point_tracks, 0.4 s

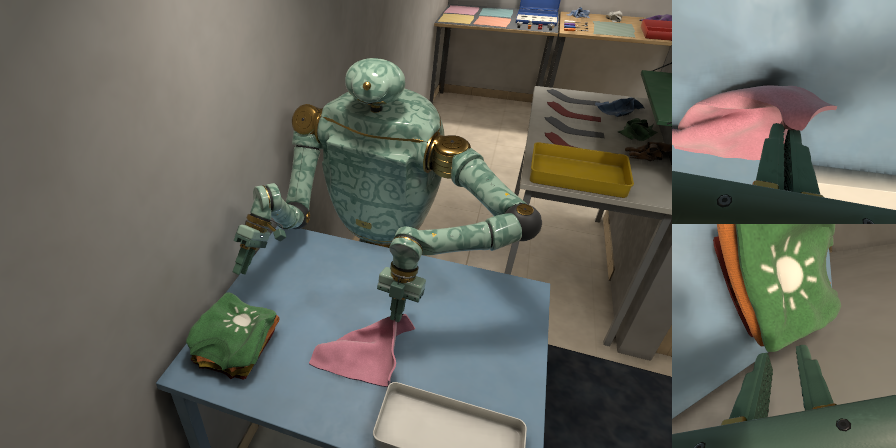R -263 125 1361, -36 93 3, -28 -8 -96, 24. L 157 239 1291, -9 90 42, 89 26 -36, 3. Base. Camera 1072, -2 -80 -60
0: (254.9, 227.8, 1.357)
1: (243.2, 268.3, 1.382)
2: (235.6, 268.5, 1.339)
10: (401.9, 275.2, 1.240)
11: (399.4, 316.0, 1.286)
12: (391.0, 313.1, 1.295)
base: (0.000, 0.000, 0.000)

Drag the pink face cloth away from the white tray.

0: (254.9, 227.7, 1.357)
1: (243.1, 268.3, 1.382)
2: (235.6, 268.5, 1.339)
10: (417.9, 272.6, 1.252)
11: (413.1, 312.9, 1.299)
12: (406.2, 310.0, 1.308)
